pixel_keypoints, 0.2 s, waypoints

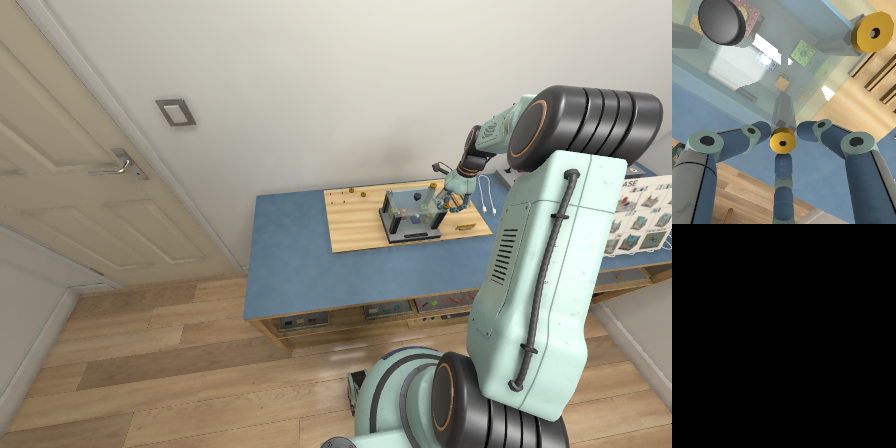R 393 -66 794, 0 61 80, 97 -18 13, 29, tips 0 -23 146, 19 11 147, -20 11 147. Base. Head -7 53. Camera 764, 0 -60 -80

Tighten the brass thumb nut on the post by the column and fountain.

R624432500604476490613465511t500500500i500500500m500500500 B500500500
